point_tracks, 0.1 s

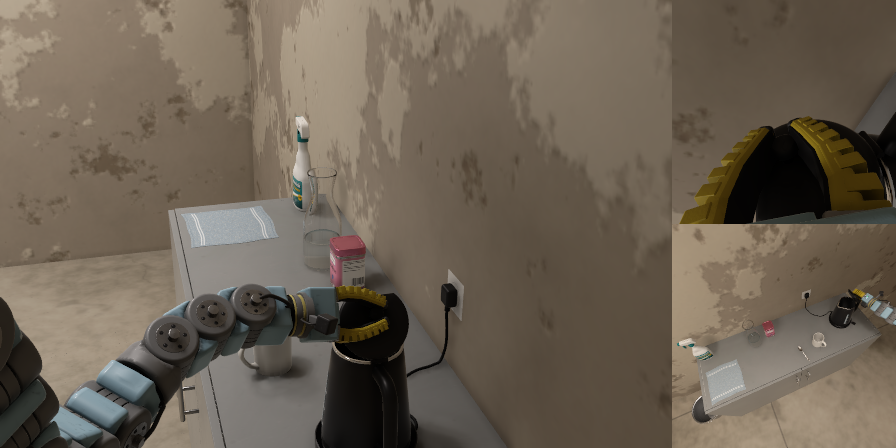R 73 142 1263, 92 3 40, 6 98 -20, 12. Base. Camera 929, 0 -91 -40
0: (311.0, 314.1, 1.216)
1: (380.6, 302.5, 1.267)
2: (382.1, 323.0, 1.260)
base: (0.000, 0.000, 0.000)

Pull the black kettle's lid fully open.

0: (313.1, 318.4, 1.203)
1: (383.2, 305.5, 1.253)
2: (383.8, 323.5, 1.252)
